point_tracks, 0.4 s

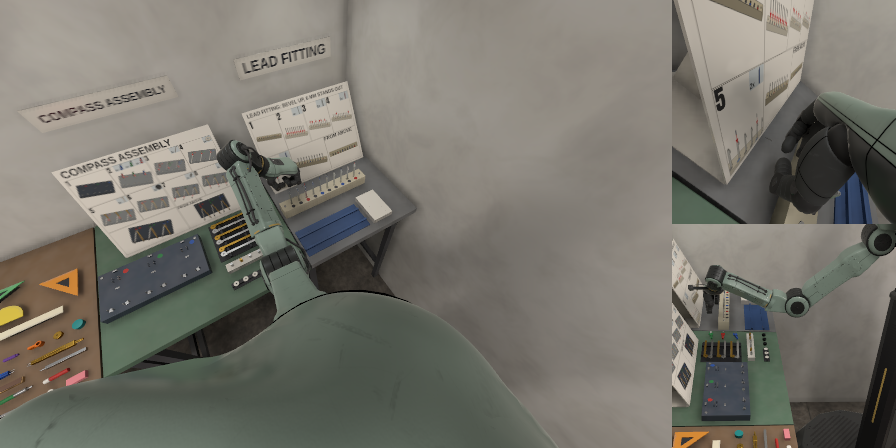R -180 -143 900, 5 52 85, 80 -53 28, 1, tips 22 41 129, 24 71 131, 8 52 90, -13 48 80. Base. Head 14 56. Camera 1532, 0 -56 -83
0: (278.7, 160.7, 0.797)
1: (284.2, 185.9, 0.897)
2: (289.1, 183.1, 0.903)
3: (0.022, 0.041, 0.129)
4: (0.024, 0.071, 0.131)
5: (0.008, 0.052, 0.090)
6: (-0.013, 0.048, 0.080)
base: (0.000, 0.000, 0.000)
head: (0.250, 0.980)

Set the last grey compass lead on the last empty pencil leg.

0: (292.4, 158.7, 0.831)
1: (296.8, 183.6, 0.929)
2: (301.3, 180.9, 0.935)
4: (0.024, 0.072, 0.131)
5: (0.008, 0.052, 0.089)
6: (-0.013, 0.049, 0.080)
